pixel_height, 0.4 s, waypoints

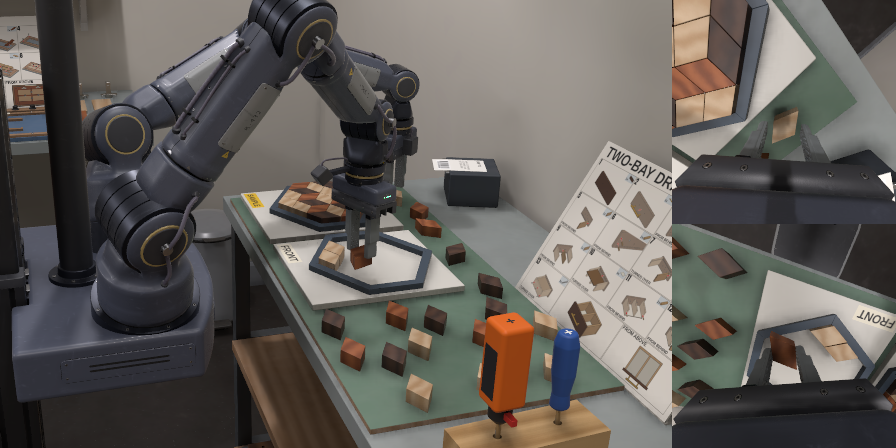R 60 617 1405, 0 100 0, -65 0 76, 33. L 141 660 1833, 0 100 0, 50 0 86, 46. Base. Camera 707, 1 38 92, 100 -3 0

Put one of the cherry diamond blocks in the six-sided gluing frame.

R356230086500535500494 L392184048500500500500 B500501500
